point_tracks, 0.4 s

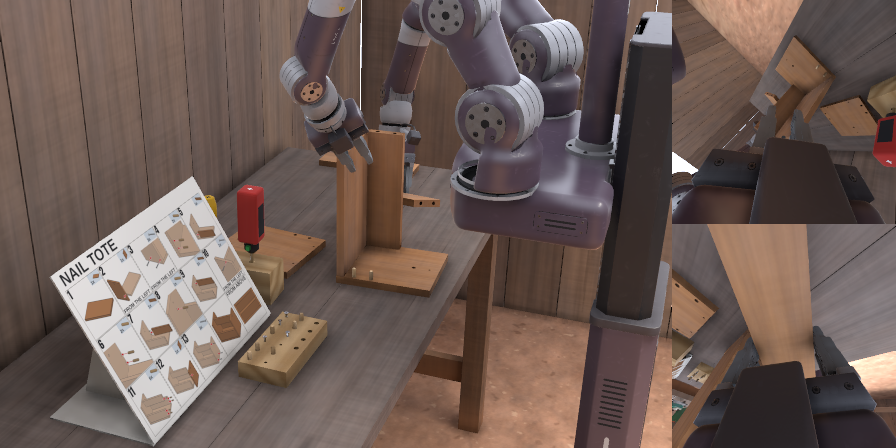R 119 -68 2073, -8 99 13, 80 -2 60, 75. L 40 -117 1654, 41 51 75, -89 42 19, 24. Base. Camera 1663, 0 -91 -42
0: (392.5, 139.0, 2.057)
1: (371.4, 192.5, 2.045)
2: (404.0, 192.6, 2.102)
10: (329.4, 117.6, 1.563)
11: (346.2, 163.2, 1.658)
12: (368.1, 152.5, 1.649)
base: (0.000, 0.000, 0.000)

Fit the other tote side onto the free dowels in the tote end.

0: (413.8, 137.8, 2.051)
1: (388.4, 188.2, 2.034)
2: (422.0, 194.2, 2.067)
10: (345.6, 111.7, 1.590)
11: (363.0, 155.8, 1.686)
12: (388.0, 151.9, 1.661)
